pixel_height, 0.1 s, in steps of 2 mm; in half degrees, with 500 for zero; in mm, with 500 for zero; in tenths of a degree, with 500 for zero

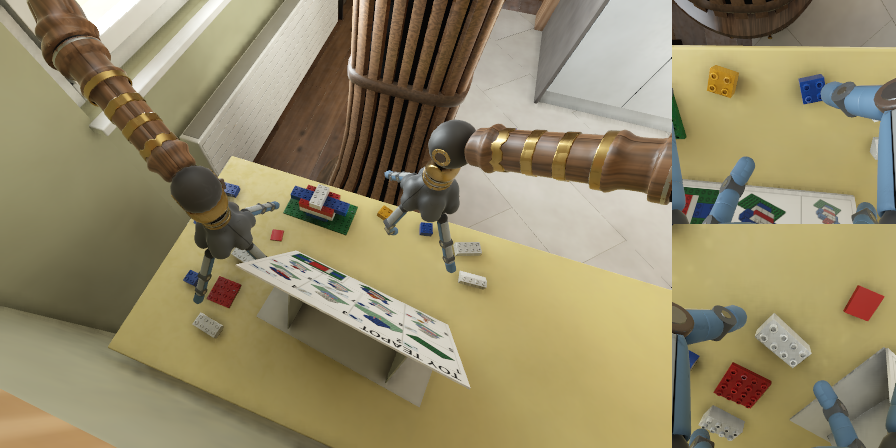R -242 744 304, 0 100 0, 85 0 -53, 106, tips 0 -63 179, 146 0 157, 0 63 179, -146 0 158. L 198 708 373, 0 100 1, 90 0 43, 105, tips 0 62 179, 143 0 160, 0 -62 178, -144 0 160. Base. Camera 1493, 0 89 46, 100 0 0

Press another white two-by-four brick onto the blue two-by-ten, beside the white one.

R241250375i500500501m500500500r500500500 L434227386499518499501t500500500i504500496m500499500r496500497 B500500500
